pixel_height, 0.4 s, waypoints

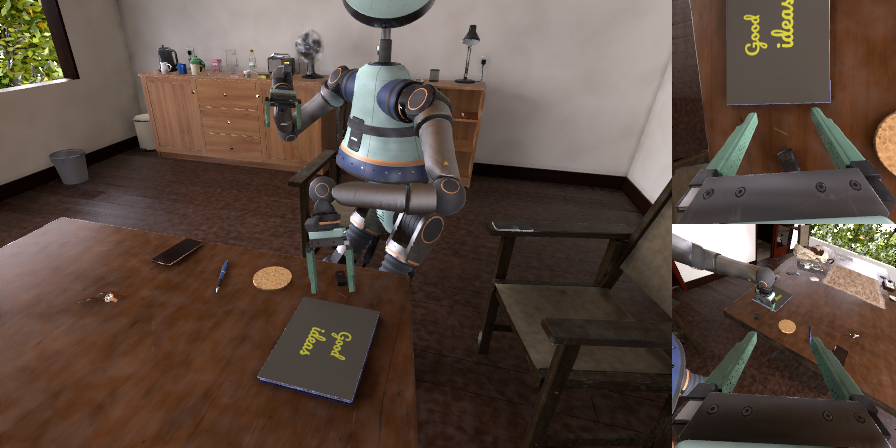R -156 295 1188, 10 45 -89, -98 -11 -16, 80. L -7 572 753, 10 88 -46, -96 21 21, 80. Camera 608, 0 47 88, 100 0 0

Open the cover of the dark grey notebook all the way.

R283123313 L332290026500498500500
